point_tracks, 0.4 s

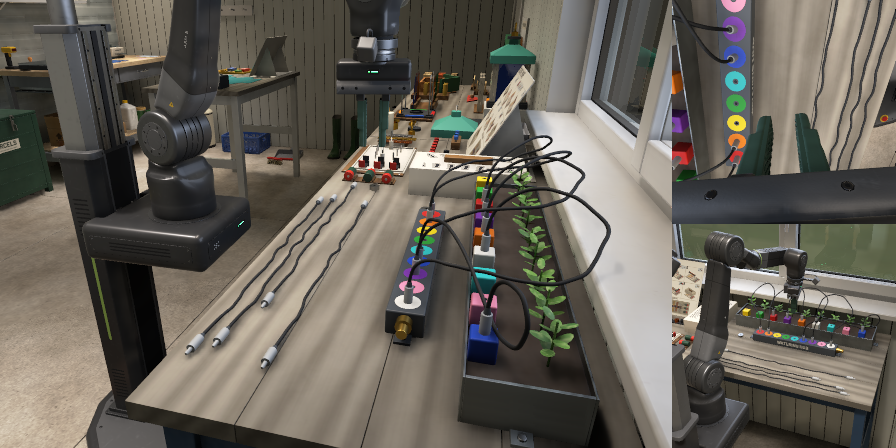R 59 -138 800, 1 91 41, -100 -3 9, 19. Base. Camera 1278, -1 -92 -39
0: (373.0, 59.3, 0.751)
1: (383.9, 137.5, 0.798)
2: (359.4, 137.3, 0.802)
base: (0.000, 0.000, 0.000)

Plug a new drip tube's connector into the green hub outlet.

0: (355.4, 84.0, 0.826)
1: (368.8, 143.0, 0.909)
2: (347.5, 142.1, 0.915)
